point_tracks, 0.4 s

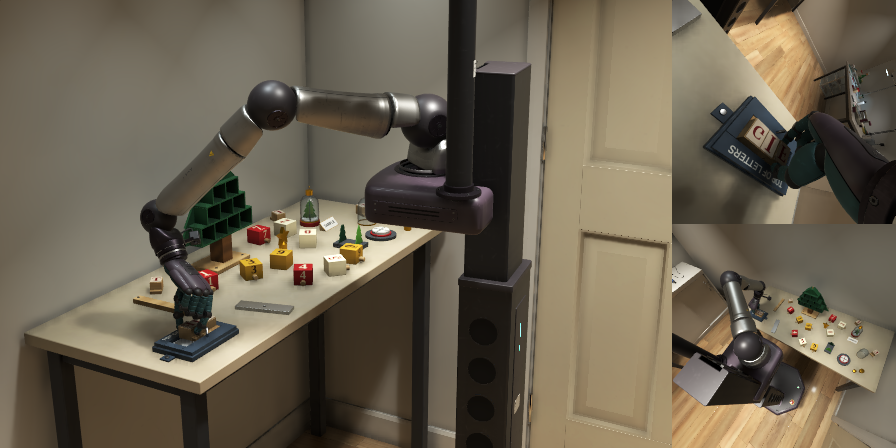R -305 211 2011, -18 98 8, 86 20 -47, 17, tips 15 25 124, 15 69 125, 7 45 63, -10 42 56, -22 42 51. Base. Camera 863, -1 -95 -31
0: (197.9, 268.2, 2.002)
1: (181.1, 322.5, 2.020)
2: (195.1, 326.8, 2.002)
3: (0.015, 0.025, 0.124)
4: (0.015, 0.069, 0.125)
5: (0.007, 0.045, 0.063)
6: (-0.010, 0.042, 0.056)
7: (-0.022, 0.042, 0.051)
base: (0.000, 0.000, 0.000)

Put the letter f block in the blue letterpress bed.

0: (197.9, 270.3, 2.004)
1: (181.6, 324.7, 2.021)
2: (194.8, 328.8, 2.005)
3: (0.015, 0.024, 0.124)
4: (0.015, 0.070, 0.125)
5: (0.007, 0.044, 0.064)
6: (-0.011, 0.041, 0.057)
7: (-0.021, 0.041, 0.051)
